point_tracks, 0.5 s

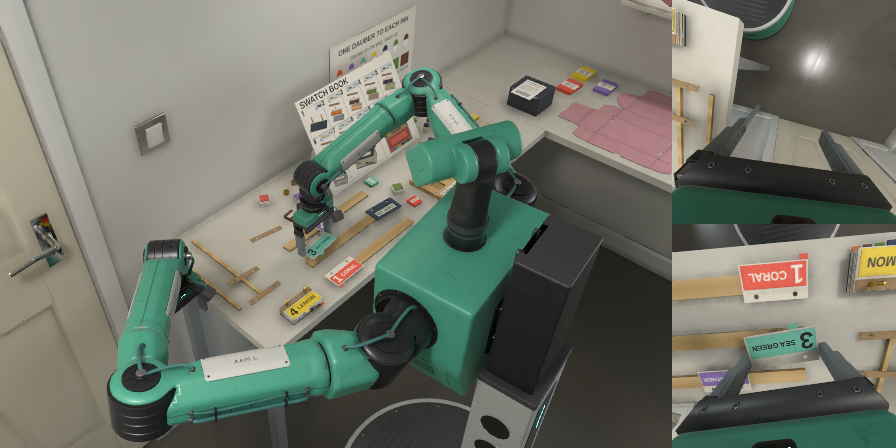R -56 42 1716, 1 74 67, -60 54 -58, 99. L -340 219 1446, 1 73 68, -60 55 -58, 106. Base. Camera 2055, 0 -74 -68
0: (312.4, 204.8, 1.635)
1: (327.6, 226.8, 1.750)
2: (299.5, 251.8, 1.681)
10: (173.4, 285.0, 1.364)
11: (161.8, 339.1, 1.410)
12: (203.5, 303.1, 1.483)
base: (0.000, 0.000, 0.000)

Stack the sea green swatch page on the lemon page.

0: (308.0, 223.8, 1.544)
1: (325.1, 247.0, 1.657)
2: (293.8, 272.1, 1.592)
10: (173.2, 285.4, 1.364)
11: (161.6, 339.5, 1.410)
12: (203.4, 303.4, 1.483)
